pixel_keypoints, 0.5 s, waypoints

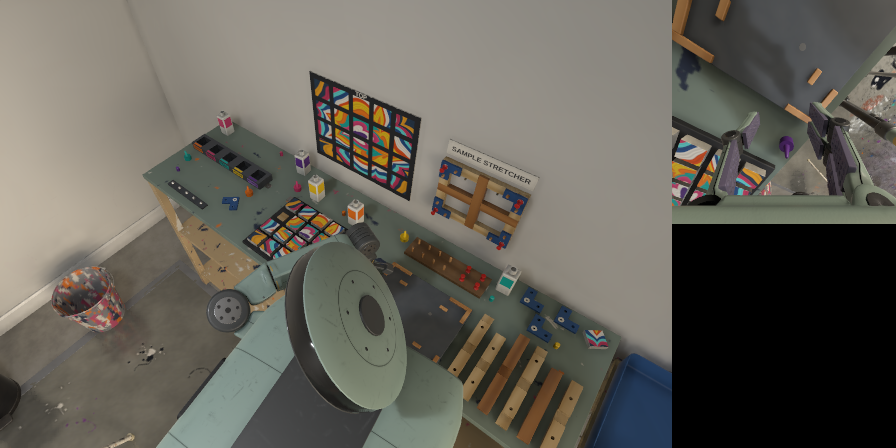R 76 197 1235, 4 64 77, -11 77 -63, 62. Base. Camera 1162, -4 -64 -77

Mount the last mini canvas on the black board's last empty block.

R596598451583613455597648454 B500500500
